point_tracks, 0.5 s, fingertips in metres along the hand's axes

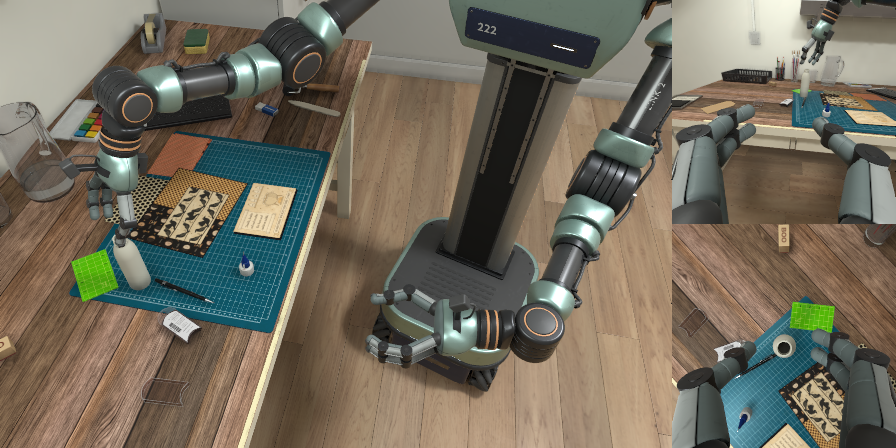R -382 0 879, -32 80 52, -63 -58 51, 61, tips 0 -40 145, 12 38 147, -12 38 147. L 66 152 805, -99 -5 13, 12 -74 66, 64, tips 0 41 146, 12 -40 147, -12 -40 147. Camera 833, 0 -66 -75
0: (116.8, 162.6, 0.817)
1: (119.9, 237.4, 0.859)
2: (100.4, 209.4, 0.900)
3 thumb: (0.000, -0.040, 0.145)
4 index: (0.012, 0.038, 0.147)
5 middle: (-0.012, 0.038, 0.147)
10: (456.4, 326.3, 0.789)
11: (379.3, 298.2, 0.833)
12: (375.5, 344.7, 0.777)
13 thumb: (0.000, 0.041, 0.146)
14 index: (0.012, -0.040, 0.147)
15 middle: (-0.012, -0.040, 0.147)

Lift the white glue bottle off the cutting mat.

0: (129.7, 186.6, 0.859)
1: (130.2, 254.4, 0.903)
2: (114.6, 232.0, 0.938)
3 thumb: (0.000, -0.033, 0.145)
4 index: (0.012, 0.033, 0.146)
5 middle: (-0.012, 0.033, 0.146)
10: (456.4, 326.6, 0.789)
11: (379.3, 298.3, 0.833)
12: (375.5, 345.0, 0.777)
